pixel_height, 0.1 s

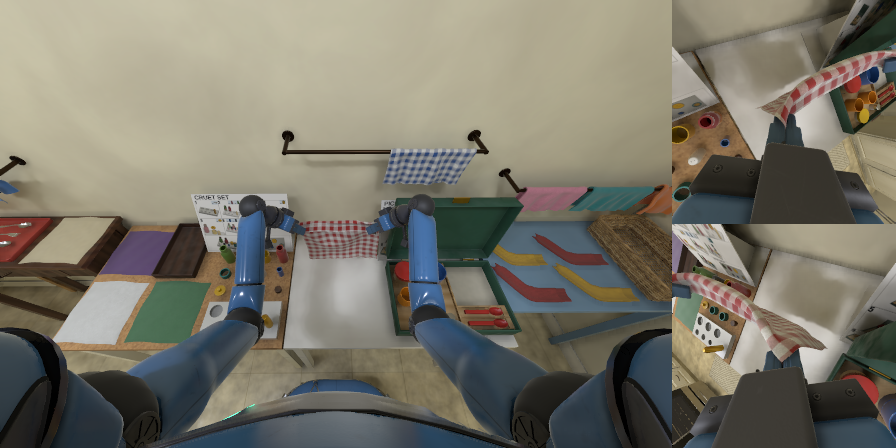R 131 664 500, -53 81 24, 75 32 57, 6. L -130 666 497, 50 83 25, 77 -30 -56, 5. Base. Head 0 50. Camera 961, 0 78 62, 100 0 0

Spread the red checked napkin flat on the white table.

R370232273495503498494 L301232272494497501495 B500500500 E499500
